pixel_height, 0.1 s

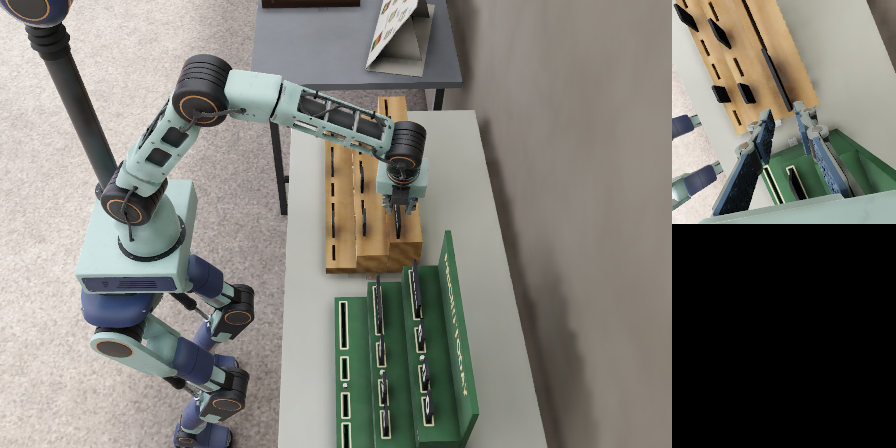R 124 1062 873, 4 95 30, 99 0 -15, 28. Base. Camera 1310, -1 79 61, 100 1 0

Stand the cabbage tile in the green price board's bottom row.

R399193236500485500500 B500500500
